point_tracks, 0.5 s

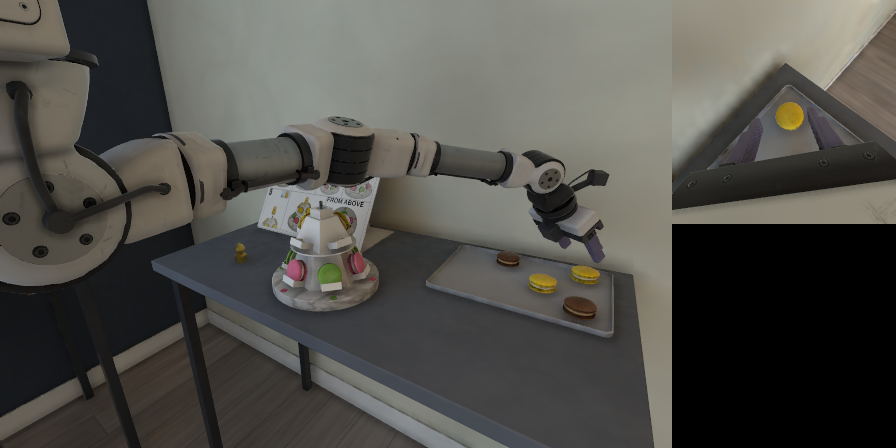R 501 50 694, 65 64 42, 28 32 -91, 62. Base. Camera 1225, -5 -94 -32
0: (557.7, 209.2, 0.644)
1: (561.7, 240.2, 0.732)
2: (599.0, 255.6, 0.657)
base: (0.000, 0.000, 0.000)

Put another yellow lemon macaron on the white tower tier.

0: (561.4, 218.5, 0.648)
1: (564.8, 247.8, 0.736)
2: (602.2, 264.1, 0.662)
